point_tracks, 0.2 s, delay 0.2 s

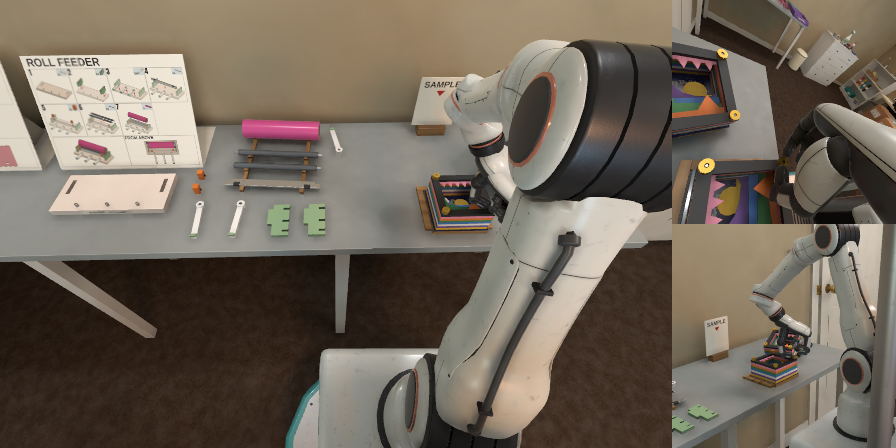R 374 -30 775, -2 58 81, 86 42 -29, 6, tips 24 47 155, 25 87 157, 9 62 101, -14 57 92, -30 55 81. Base. Head 0 54. Camera 1473, 0 -58 -81
0: (514.3, 175.4, 0.678)
1: (485.5, 208.4, 0.779)
2: (496.5, 212.9, 0.771)
3: (0.024, 0.047, 0.155)
4: (0.025, 0.087, 0.157)
5: (0.009, 0.062, 0.101)
6: (-0.014, 0.057, 0.092)
7: (-0.030, 0.055, 0.081)
base: (0.000, 0.000, 0.000)
head: (-0.001, 0.949)

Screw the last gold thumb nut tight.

0: (515.7, 175.4, 0.675)
1: (488.5, 211.7, 0.771)
2: (497.0, 209.4, 0.775)
3: (0.025, 0.050, 0.153)
4: (0.025, 0.084, 0.155)
5: (0.009, 0.062, 0.104)
6: (-0.014, 0.057, 0.093)
7: (-0.030, 0.055, 0.084)
